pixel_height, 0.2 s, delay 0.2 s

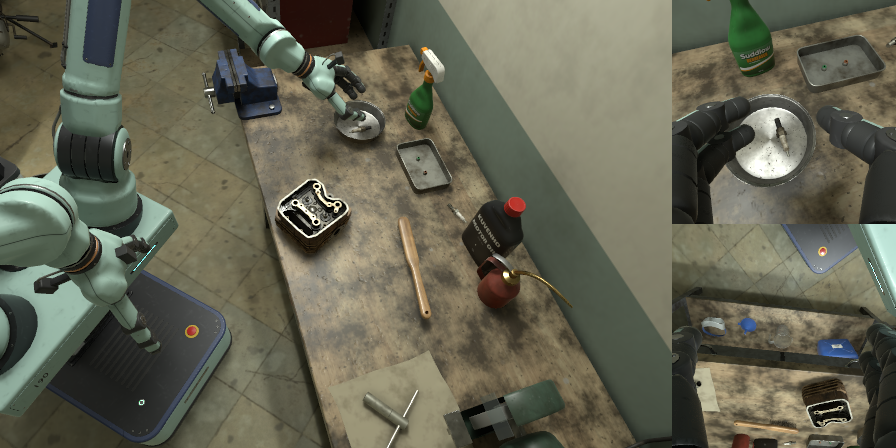R -268 747 275, 16 99 7, -36 0 93, 152, tips 0 -92 177, 15 90 179, -15 90 179. L 130 851 860, 76 65 8, 10 1 -100, 62, tips 0 43 176, 15 -42 178, -15 -41 178. Camera 988, 8 86 50, 100 -9 0

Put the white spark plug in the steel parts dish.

R141293241t500500500i500500500m500500500 L352108140500529510535t500519500i500482500m500481500
